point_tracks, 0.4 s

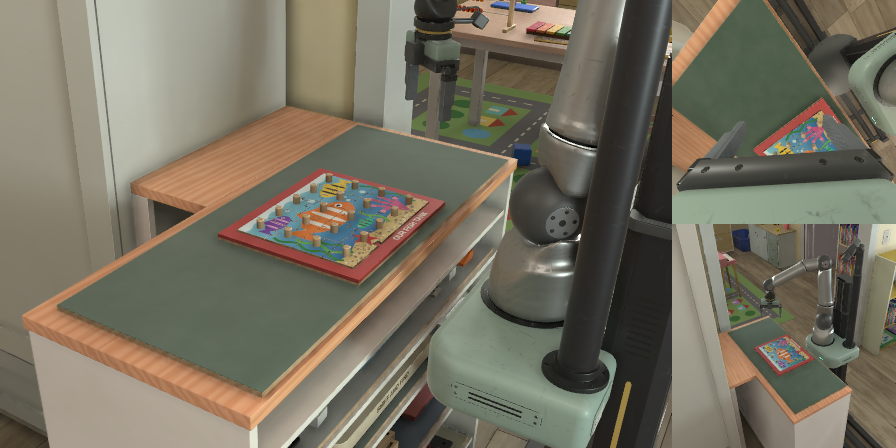R 163 -215 1444, -3 89 46, 41 43 -80, 110. Base. Camera 643, 3 -89 -46
0: (432.0, 35.6, 1.389)
1: (409.0, 91.5, 1.497)
2: (445.3, 114.2, 1.392)
base: (0.000, 0.000, 0.000)

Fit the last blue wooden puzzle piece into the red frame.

0: (433.1, 31.5, 1.393)
1: (410.1, 87.4, 1.501)
2: (446.5, 109.9, 1.397)
